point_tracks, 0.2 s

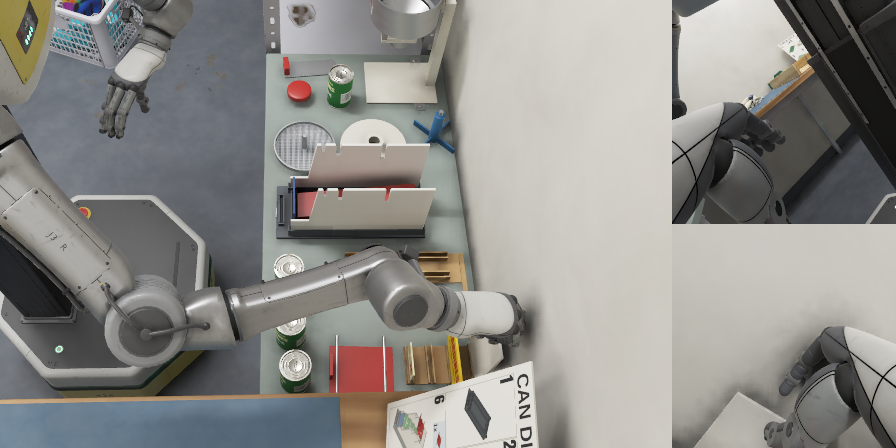R 253 166 1071, 31 47 83, 95 -13 -28, 19, tips 14 26 134, 16 74 135, 7 47 81, -11 44 71. L -419 -214 1355, -22 79 57, 31 -50 81, 104, tips 9 10 133, 25 -112 135, 7 -113 135, -11 -113 131. Base. Camera 1188, 5 -49 -87
0: (486.2, 299.6, 0.972)
1: (483.2, 329.7, 1.076)
2: (508.2, 327.5, 1.066)
3: (0.014, 0.026, 0.134)
4: (0.016, 0.074, 0.135)
5: (0.007, 0.047, 0.081)
6: (-0.011, 0.044, 0.071)
10: (127.2, 59.6, 1.287)
11: (141.2, 104.6, 1.405)
12: (106.4, 127.5, 1.305)
13: (0.009, 0.010, 0.133)
14: (0.025, -0.112, 0.135)
15: (0.007, -0.113, 0.135)
16: (-0.011, -0.113, 0.131)
base: (0.000, 0.000, 0.000)

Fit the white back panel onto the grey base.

0: (481.8, 304.9, 0.993)
1: (478.9, 334.0, 1.098)
2: (504.3, 331.8, 1.086)
3: (0.015, 0.026, 0.134)
4: (0.016, 0.077, 0.136)
10: (127.4, 59.7, 1.287)
11: (141.3, 104.6, 1.405)
12: (106.5, 127.5, 1.305)
15: (0.006, -0.113, 0.135)
